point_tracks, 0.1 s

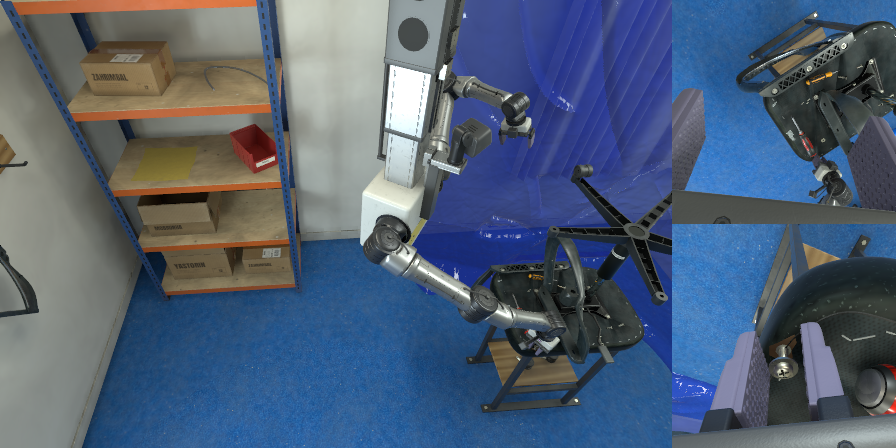R 775 477 1602, 2 70 71, -59 -57 57, 24. L 712 -326 1629, 34 61 72, 78 24 -58, 94. Base. Camera 1585, -1 -70 -72
0: (545.8, 330.3, 1.517)
1: (540.0, 350.5, 1.590)
2: (530.1, 342.1, 1.615)
10: (514.8, 116.0, 1.543)
11: (530.9, 142.1, 1.596)
12: (501.1, 138.4, 1.662)
base: (0.000, 0.000, 0.000)

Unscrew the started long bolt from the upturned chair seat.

0: (546.0, 330.1, 1.517)
1: (538.5, 349.4, 1.593)
2: (531.5, 342.7, 1.613)
